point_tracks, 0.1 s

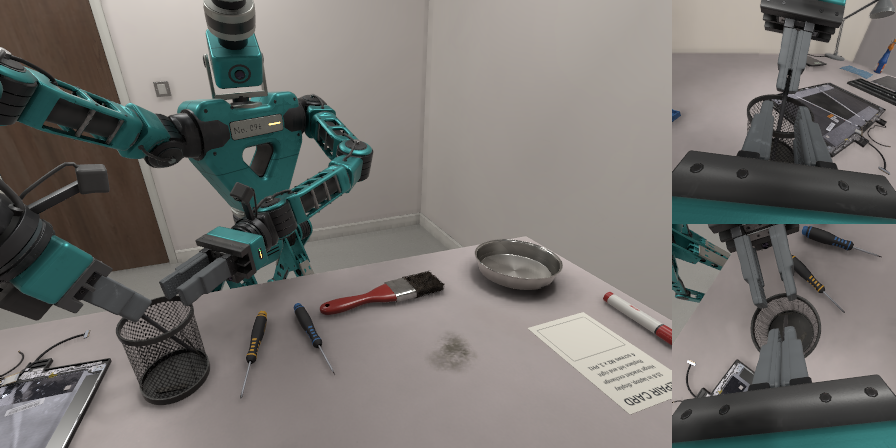R -240 95 398, 34 57 75, 83 19 -53, 5. L -207 86 452, -49 46 -74, -87 -15 47, 26. Camera 369, -7 -91 -41
0: (25.8, 252.9, 0.308)
1: (125.3, 300.9, 0.405)
2: (136.1, 307.6, 0.392)
10: (241.6, 242.8, 0.541)
11: (168.4, 283.9, 0.463)
12: (190.8, 292.2, 0.441)

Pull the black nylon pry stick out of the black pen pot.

0: (24.6, 242.8, 0.318)
1: (126.2, 294.7, 0.410)
2: (132.8, 300.9, 0.397)
10: (241.8, 243.6, 0.542)
11: (168.9, 285.0, 0.464)
12: (191.2, 293.4, 0.442)
